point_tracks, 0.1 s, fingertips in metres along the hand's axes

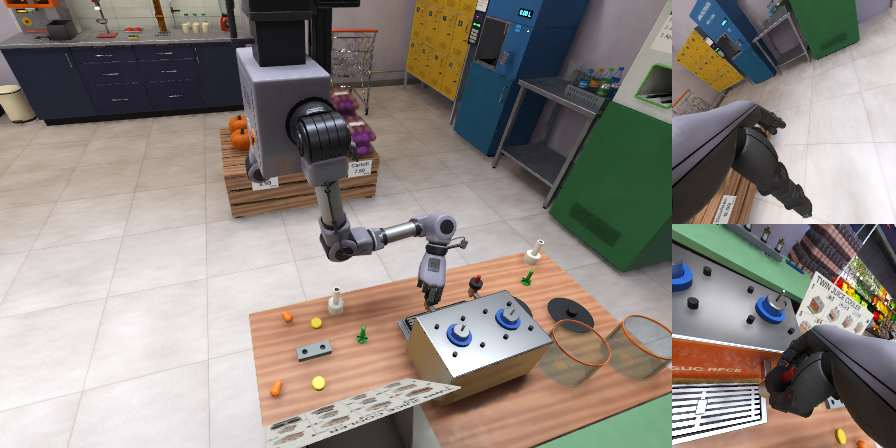R 301 222 1057, -3 77 64, -21 62 -76, 33, tips 14 22 124, 23 71 126, 5 70 125, -12 43 56, -28 40 51. L 50 -268 1487, -3 77 64, -65 48 -60, 96, tips 15 12 123, 26 -105 124, 5 -106 125, -16 -106 122, -40 -102 103. Base. Camera 1038, 3 -77 -64
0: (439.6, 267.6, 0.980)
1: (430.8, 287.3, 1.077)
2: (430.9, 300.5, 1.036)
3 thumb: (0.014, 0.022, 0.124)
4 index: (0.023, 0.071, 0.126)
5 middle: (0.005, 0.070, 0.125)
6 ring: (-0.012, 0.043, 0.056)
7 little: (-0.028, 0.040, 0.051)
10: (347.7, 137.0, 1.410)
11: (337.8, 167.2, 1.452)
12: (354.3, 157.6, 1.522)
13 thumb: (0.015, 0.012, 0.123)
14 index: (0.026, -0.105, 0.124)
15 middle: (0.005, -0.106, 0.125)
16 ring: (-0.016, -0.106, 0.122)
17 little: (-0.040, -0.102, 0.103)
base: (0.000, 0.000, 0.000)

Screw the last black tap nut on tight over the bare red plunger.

0: (440.0, 267.6, 0.979)
1: (430.7, 287.1, 1.076)
2: (431.6, 300.8, 1.035)
3 thumb: (0.014, 0.021, 0.124)
5 middle: (0.005, 0.071, 0.125)
7 little: (-0.027, 0.040, 0.051)
10: (347.8, 137.1, 1.410)
11: (337.9, 167.3, 1.452)
12: (354.4, 157.6, 1.521)
